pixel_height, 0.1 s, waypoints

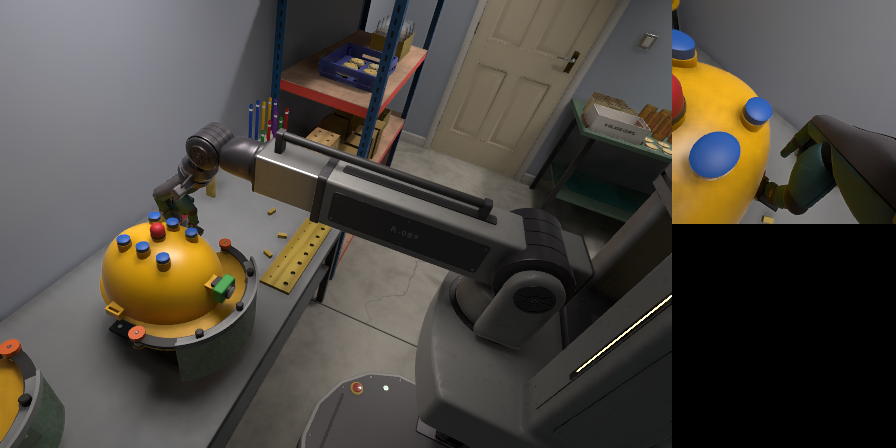R -238 583 608, 15 99 -6, -92 16 37, 21, tips 15 19 122, 15 73 123, 6 36 86, -8 31 78, -18 32 70. Base. Camera 782, 12 65 75, 98 -18 0

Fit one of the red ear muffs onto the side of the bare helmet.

R179223197502500504482t501509500i500500500m500500500r500500500l500499500 B500500500
